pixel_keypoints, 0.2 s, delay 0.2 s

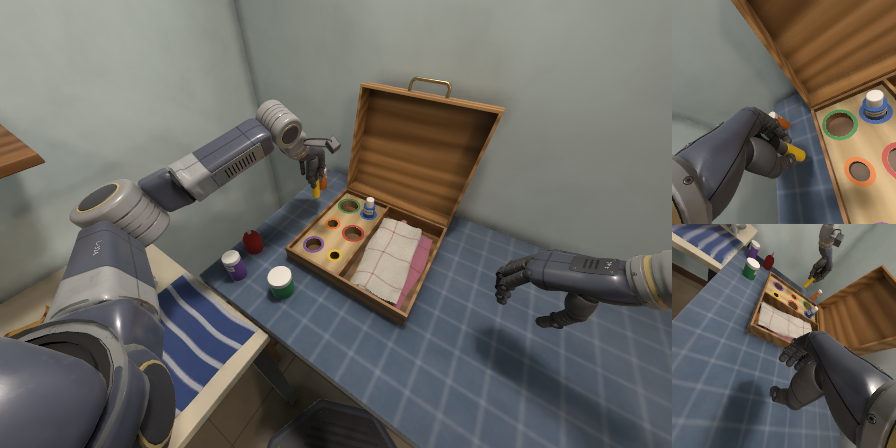R 302 135 382, 0 70 72, -69 -52 51, 41, tips 15 19 124, 21 75 125, 4 75 125, -13 75 122, -27 78 109. L -58 -123 678, 0 69 72, -33 68 -65, 14, tips 16 -32 124, 21 -62 126, 3 -61 126, -13 -55 121, -28 -58 109. Base. Head 11 46. Camera 531, 0 -70 -72

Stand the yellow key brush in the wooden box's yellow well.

R740560500709645497665602503t500500500i500500500m500500500r500500500l500500500 L482393428482458443486450431t502486496i499509498m500505498r500500500l500500500 B500500500
